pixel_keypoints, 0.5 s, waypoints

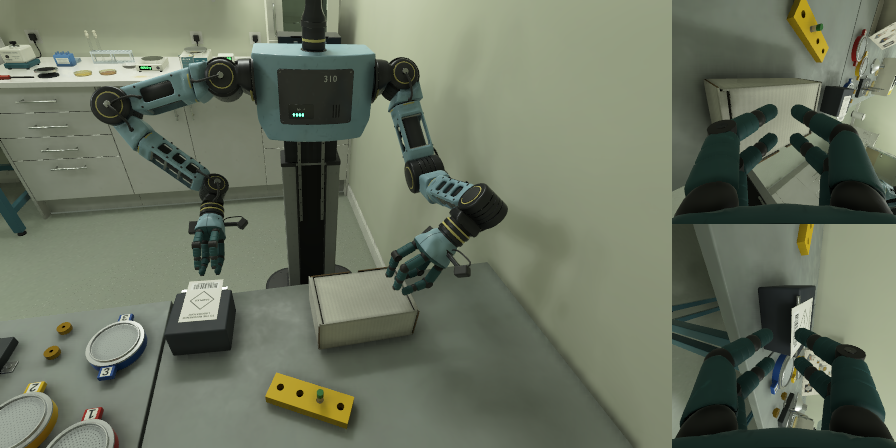R -307 102 819, 10 88 -46, 9 -46 -88, 22, tips 18 -19 131, 19 19 131, -19 19 131, -19 -19 131. L 133 119 713, -67 69 27, -69 -43 -59, 13, tips 18 15 131, 19 -14 131, -19 -15 131, -19 15 131. Base. Camera 1469, 4 -80 -60

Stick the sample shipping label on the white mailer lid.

R374511468t500500500i500501499m500500500r500500500 L605525500556578498567587503t500500500i500500500m500500500r500500500 B500500500
